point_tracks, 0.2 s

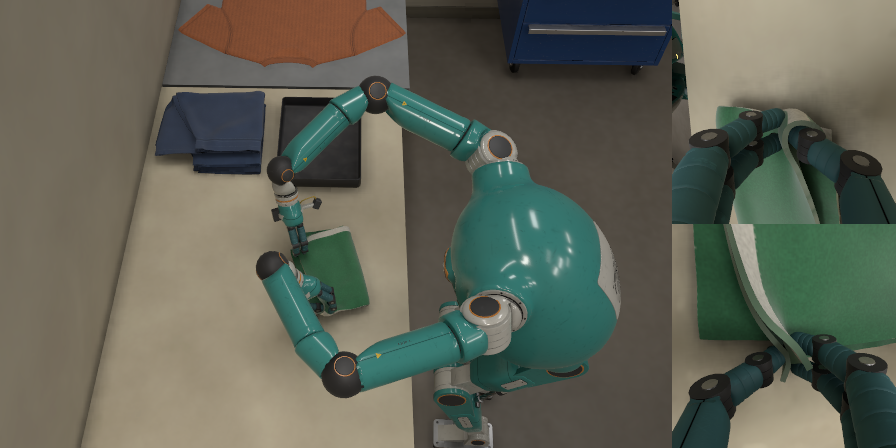R -100 61 1945, 14 82 56, 33 49 -81, 2, tips 0 -7 146, 12 12 147, -12 12 148. L -24 203 1829, 50 46 73, -86 38 35, 0, tips 0 9 147, 12 -7 147, -12 -7 148. Base. Camera 1651, 0 -58 -81
0: (288.8, 208.5, 1.878)
1: (295.7, 244.4, 1.954)
2: (298.0, 248.7, 1.937)
3: (0.000, -0.007, 0.146)
4: (0.012, 0.012, 0.147)
5: (-0.012, 0.012, 0.148)
10: (298.8, 286.4, 1.741)
11: (321.7, 307.1, 1.833)
12: (328.7, 304.3, 1.826)
13: (0.000, 0.009, 0.147)
14: (0.012, -0.007, 0.147)
15: (-0.012, -0.007, 0.148)
base: (0.000, 0.000, 0.000)

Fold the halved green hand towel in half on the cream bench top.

0: (289.0, 203.3, 1.881)
1: (297.1, 240.9, 1.951)
2: (299.3, 244.5, 1.934)
3: (0.000, 0.012, 0.136)
4: (0.012, -0.003, 0.141)
5: (-0.012, -0.004, 0.141)
10: (298.7, 283.7, 1.742)
11: (321.6, 304.5, 1.833)
12: (328.6, 301.7, 1.826)
13: (0.000, -0.004, 0.141)
14: (0.012, 0.002, 0.143)
15: (-0.012, 0.004, 0.143)
